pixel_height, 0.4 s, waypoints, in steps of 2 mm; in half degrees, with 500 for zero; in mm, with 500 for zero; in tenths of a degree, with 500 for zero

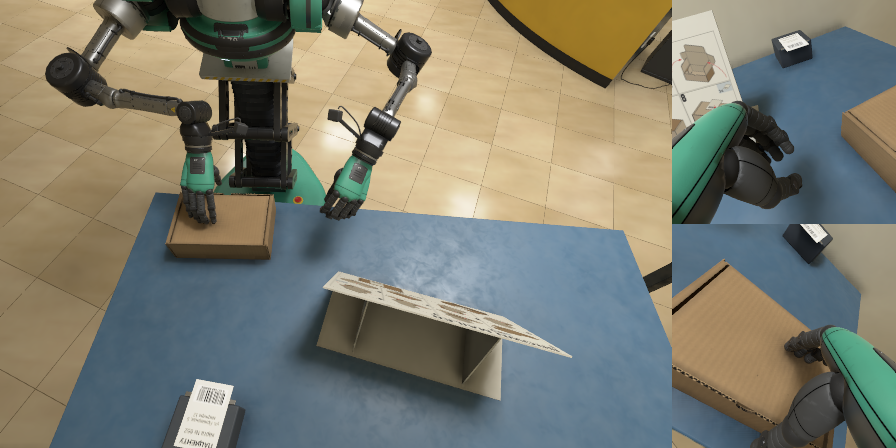R -279 761 530, 0 100 0, 1 0 -100, 96, tips 15 -12 123, 21 106 124, 4 108 125, -12 107 122, -28 105 102. L 9 699 484, -44 90 -1, 16 9 98, 22, tips 15 -28 125, 21 -65 125, 4 -65 125, -12 -66 122, -28 -67 110. Base. Camera 1631, 4 85 52, 100 -4 0

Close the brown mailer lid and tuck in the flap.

R212196439504499500491t500512502i500495502m500489501r500494500l500497502 L326203466500500500500i500499500m500501500r500500500l500500500 B500500500
